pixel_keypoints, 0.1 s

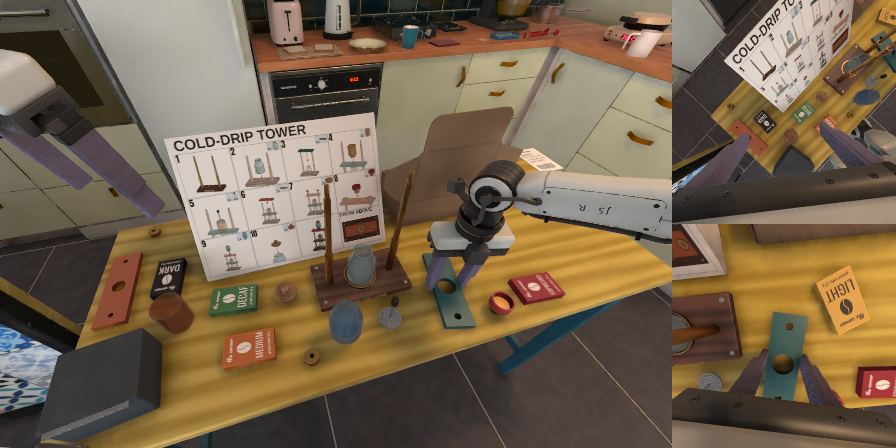R 236 124 584, 0 69 72, 100 -2 2, 57. L -293 -44 355, 8 54 84, 92 28 -27, 128. Base. Head 8 46. Camera 520, 0 -69 -72

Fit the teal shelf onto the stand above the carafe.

R629524480594580483626578483 B500500500 E500500
